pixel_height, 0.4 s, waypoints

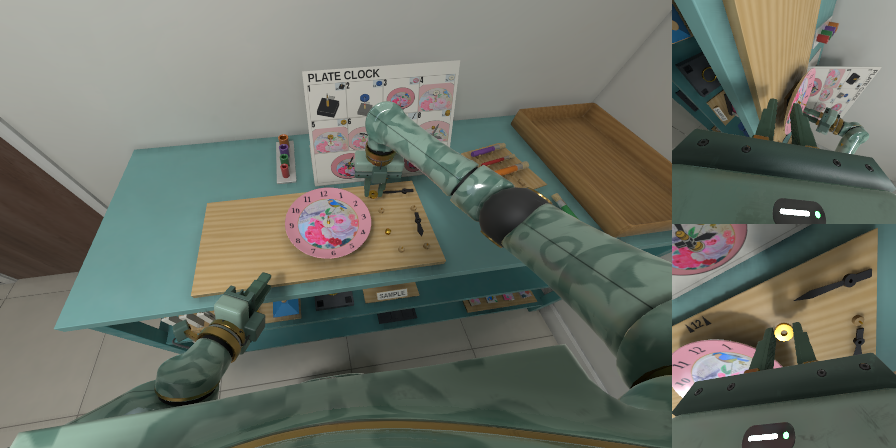R 101 519 459, 1 100 0, 100 -1 -2, 25. L -147 503 192, 25 44 86, 14 -90 42, 20. Base. Head -8 56. Camera 581, 0 83 56, 100 0 0

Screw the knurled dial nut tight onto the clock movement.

R369181111500477499494 L263283079 B500500500
